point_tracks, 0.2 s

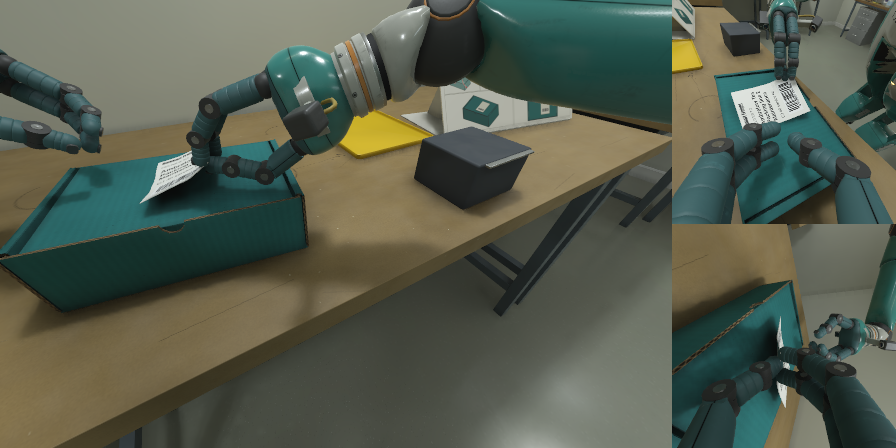R -126 -71 261, -91 34 24, -41 -71 -57, 0, tips 0 -10 146, 12 2 145, -12 -1 142. L -268 -90 262, 82 51 26, -9 56 -82, 7, tips 0 12 145, 12 -11 147, -12 -12 147. Base. Head 0 40. Camera 235, 0 -77 -64
0: (316.0, 99.4, 0.232)
1: (217.4, 161.4, 0.266)
2: (203.8, 144.3, 0.255)
3: (0.000, -0.010, 0.146)
4: (0.012, 0.002, 0.145)
5: (-0.012, -0.001, 0.142)
10: (-72.0, 54.8, 0.231)
11: (59.5, 139.0, 0.251)
12: (84.4, 131.5, 0.273)
13: (0.000, 0.012, 0.145)
14: (0.012, -0.011, 0.147)
15: (-0.012, -0.012, 0.147)
base: (0.000, 0.000, 0.000)
head: (0.003, 0.700)

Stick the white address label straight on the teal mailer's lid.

0: (316.1, 101.6, 0.233)
1: (217.8, 163.2, 0.267)
2: (204.3, 146.2, 0.256)
3: (0.000, 0.010, 0.135)
4: (0.012, -0.010, 0.139)
5: (-0.012, -0.012, 0.136)
10: (-71.2, 55.9, 0.231)
11: (60.0, 139.9, 0.251)
12: (84.6, 132.4, 0.273)
13: (0.000, 0.013, 0.146)
15: (-0.012, -0.013, 0.147)
head: (0.001, 0.700)
